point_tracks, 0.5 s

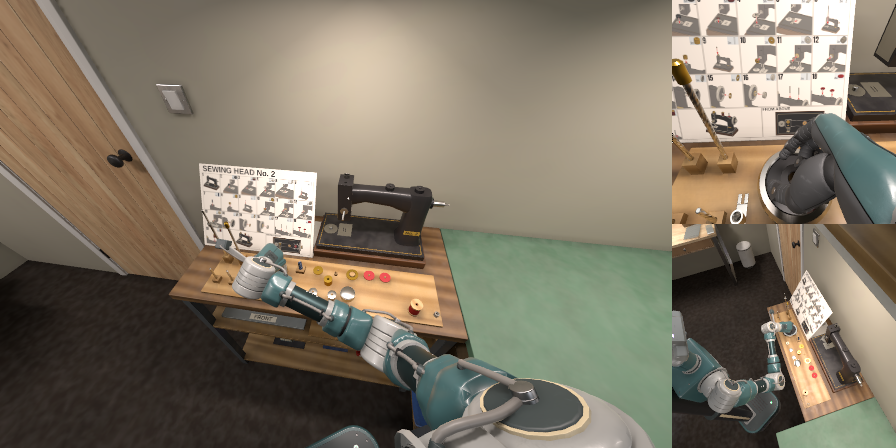R -238 119 698, -51 40 76, 47 -61 64, 16, tips 15 25 124, 15 68 126, 6 43 74, -10 41 66, -22 39 59. Base. Head -21 44. Camera 654, 0 -72 -69
0: (269.8, 249.3, 0.606)
1: (254.7, 265.5, 0.687)
2: (262.6, 257.2, 0.709)
3: (0.015, 0.025, 0.124)
4: (0.015, 0.068, 0.126)
5: (0.006, 0.043, 0.074)
6: (-0.010, 0.041, 0.066)
7: (-0.022, 0.039, 0.059)
base: (0.000, 0.000, 0.000)
head: (-0.360, 0.762)

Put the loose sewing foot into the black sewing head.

0: (242.7, 256.9, 0.609)
1: (234.9, 279.2, 0.683)
2: (242.1, 269.9, 0.708)
4: (0.015, 0.069, 0.126)
6: (-0.010, 0.041, 0.065)
7: (-0.021, 0.039, 0.059)
